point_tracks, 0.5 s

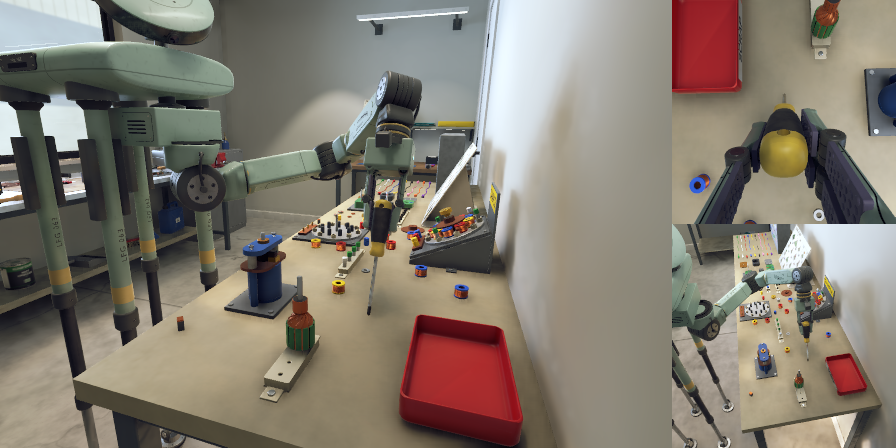R 82 -6 661, -14 98 -13, -94 -10 32, 31. Base. Camera 331, 1 -96 -26
0: (388.9, 155.9, 0.676)
1: (394.6, 221.0, 0.653)
2: (366.9, 218.4, 0.669)
base: (0.000, 0.000, 0.000)

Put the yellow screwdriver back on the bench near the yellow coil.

0: (388.7, 161.8, 0.681)
1: (393.6, 226.7, 0.658)
2: (368.1, 224.2, 0.673)
